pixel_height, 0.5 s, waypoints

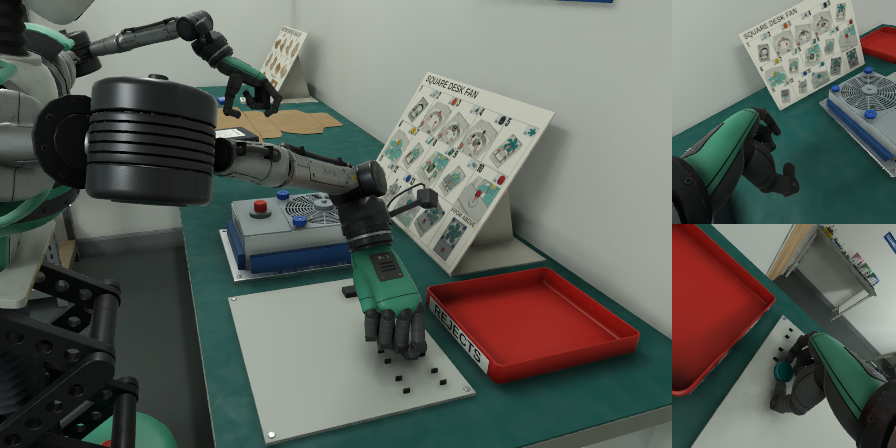R 86 437 564, 0 100 1, 38 1 -92, 18, tips 17 23 106, 17 69 107, 6 44 74, -10 40 66, -22 39 59. L -171 263 1101, 6 95 -30, -98 0 -22, 31, tips 16 -15 107, 16 -78 107, 6 -43 74, -10 -40 66, -22 -39 59. Base. Camera 433, 1 42 91, 100 -2 0

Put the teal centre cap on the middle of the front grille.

R393345000500500500482t501506499i501493499m500500497r500500497l501501497 L252119170500500500499t499500500i500500500m500500500r500500500l500500500 B500500500
